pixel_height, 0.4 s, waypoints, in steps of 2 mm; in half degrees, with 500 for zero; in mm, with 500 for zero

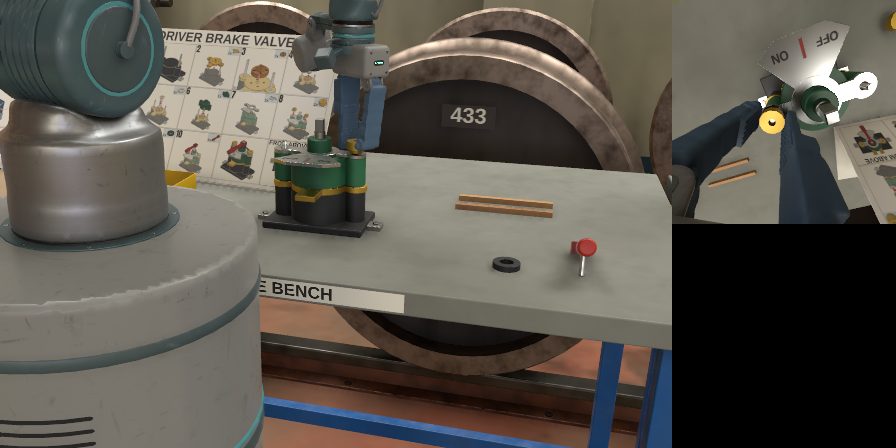R 25 264 1130, -1 100 -1, -61 0 79, 29. Camera 1251, 0 33 94, 100 -1 0

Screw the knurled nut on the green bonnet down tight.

R358140493500613499487
